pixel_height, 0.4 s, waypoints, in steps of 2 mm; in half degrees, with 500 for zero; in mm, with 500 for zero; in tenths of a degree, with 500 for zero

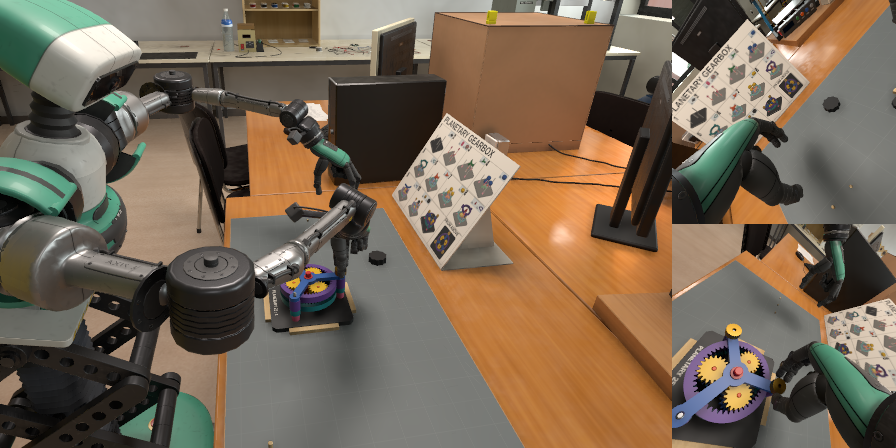R 20 548 802, 0 100 -1, 1 1 100, 23, tips 15 27 124, 23 65 125, 6 65 125, -10 42 59, -21 41 54. L 6 516 1098, 0 100 0, -99 0 11, 67, tips 15 -6 124, 24 -88 125, 6 -87 125, -10 -40 66, -21 -39 60. Base. Camera 1377, 1 49 87, 100 -2 0

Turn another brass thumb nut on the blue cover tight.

R340267413500396501499t499501501i500500500m500500500r500500500l500500500 L334190431500500500499t500500500i500500500m500500500r500500500l500500500 B500500500
